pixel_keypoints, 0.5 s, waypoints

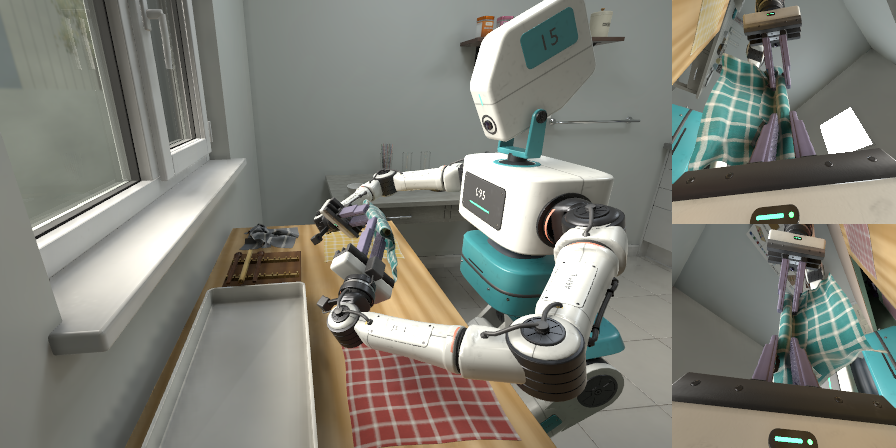R 83 -27 908, 45 -8 -89, 72 63 30, 21. L 93 8 812, 28 -66 70, -72 -62 -30, 21. Base. Camera 485, -1 -94 -34

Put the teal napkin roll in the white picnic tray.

R518487500528469496539475490 L540558501536488496549496490 B500500500
